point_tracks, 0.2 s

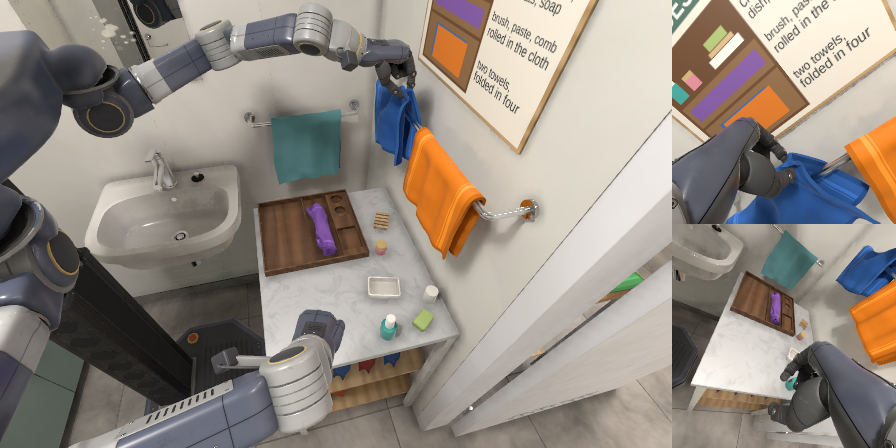R -43 228 574, 1 67 74, 12 -74 66, 19, tips 15 23 125, 15 71 126, 6 44 74, -10 40 66, -21 39 59. L 153 -298 707, 46 51 73, -86 47 21, 0, tips 15 -37 124, 16 -56 125, 7 -45 63, -10 -43 56, -22 -42 51. Base. Camera 850, -1 -67 -74
0: (306.3, 319.8, 0.485)
1: (309.4, 360.3, 0.561)
2: (313.1, 338.4, 0.587)
3: (0.015, 0.023, 0.125)
4: (0.015, 0.071, 0.126)
5: (0.006, 0.044, 0.074)
6: (-0.010, 0.040, 0.066)
7: (-0.021, 0.039, 0.059)
10: (385.0, 39.6, 0.620)
11: (399.5, 92.0, 0.710)
12: (407.5, 87.0, 0.705)
13: (0.015, -0.037, 0.124)
14: (0.016, -0.056, 0.125)
15: (0.007, -0.045, 0.063)
16: (-0.010, -0.043, 0.056)
17: (-0.022, -0.042, 0.051)
base: (0.000, 0.000, 0.000)

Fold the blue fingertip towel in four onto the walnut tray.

0: (306.3, 319.7, 0.484)
1: (309.4, 360.4, 0.560)
2: (313.1, 338.3, 0.587)
3: (0.015, 0.023, 0.124)
7: (-0.022, 0.039, 0.059)
10: (383.3, 28.3, 0.613)
11: (398.0, 82.7, 0.703)
12: (406.2, 77.5, 0.699)
13: (0.016, -0.046, 0.121)
14: (0.018, -0.045, 0.121)
15: (0.006, -0.045, 0.063)
